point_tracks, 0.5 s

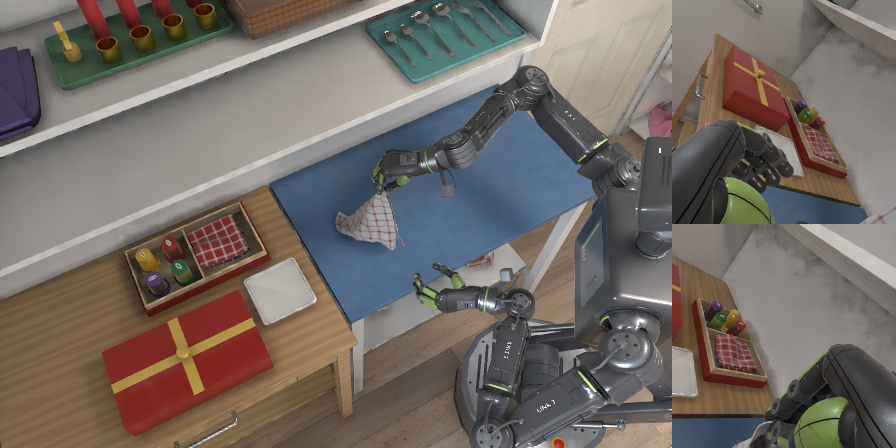R 113 -88 1375, -35 47 81, -93 -27 -25, 0, tips 14 39 125, 22 49 125, 4 49 126, -13 47 122, -27 49 109. L 222 119 1335, -52 -54 66, 84 -48 27, 40, tips 15 -20 124, 21 -74 125, 4 -75 125, -12 -75 122, -27 -77 109. Base. Camera 2206, -4 -54 -84
0: (402.4, 160.4, 1.278)
1: (384.3, 188.7, 1.378)
2: (376.9, 186.4, 1.373)
3: (0.014, 0.039, 0.125)
4: (0.022, 0.049, 0.125)
5: (0.004, 0.049, 0.126)
6: (-0.013, 0.047, 0.122)
7: (-0.027, 0.049, 0.109)
10: (460.4, 303.6, 1.255)
11: (436.7, 265.9, 1.343)
12: (417.2, 278.4, 1.327)
13: (0.015, -0.020, 0.124)
14: (0.021, -0.074, 0.125)
15: (0.004, -0.075, 0.125)
16: (-0.012, -0.075, 0.122)
17: (-0.027, -0.077, 0.109)
base: (0.000, 0.000, 0.000)

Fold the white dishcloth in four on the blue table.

0: (406.5, 150.8, 1.207)
1: (394.2, 183.3, 1.308)
2: (386.1, 181.9, 1.305)
3: (0.016, 0.055, 0.120)
4: (0.021, 0.041, 0.122)
5: (0.005, 0.045, 0.124)
6: (-0.012, 0.047, 0.122)
7: (-0.028, 0.049, 0.109)
10: (460.4, 303.6, 1.255)
11: (436.8, 266.0, 1.343)
12: (417.1, 278.5, 1.327)
13: (0.015, -0.019, 0.124)
